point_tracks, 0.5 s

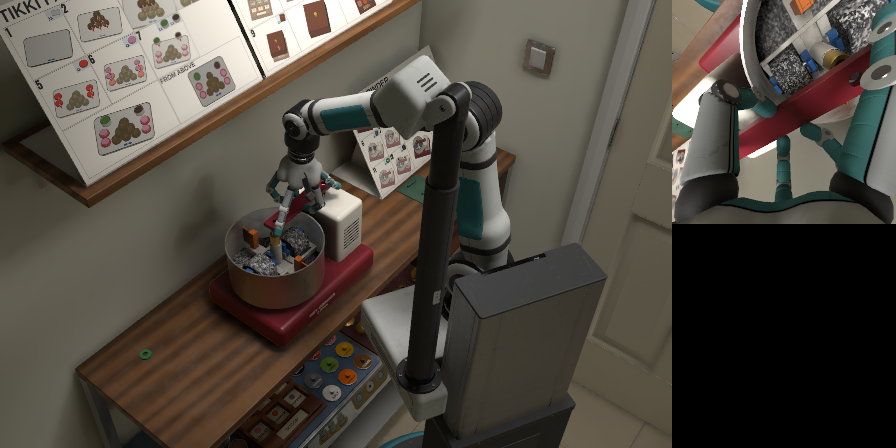R -91 -48 1800, -8 69 72, -77 -50 39, 38, tips 0 -27 133, 110 -36 130, 19 20 133, -16 21 133, -107 -34 135. Base. Camera 2286, 0 -74 -68
0: (299.2, 164.9, 1.713)
1: (305.9, 208.8, 1.789)
2: (287.4, 196.7, 1.811)
3: (0.000, -0.027, 0.133)
4: (0.110, -0.036, 0.130)
5: (0.019, 0.020, 0.133)
6: (-0.016, 0.021, 0.133)
7: (-0.107, -0.034, 0.135)
base: (0.000, 0.000, 0.000)

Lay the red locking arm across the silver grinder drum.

0: (299.5, 166.3, 1.716)
1: (303.8, 208.3, 1.795)
2: (290.2, 199.4, 1.811)
3: (0.000, -0.010, 0.122)
4: (0.110, -0.036, 0.131)
5: (0.018, 0.007, 0.126)
6: (-0.016, 0.007, 0.125)
7: (-0.111, -0.036, 0.130)
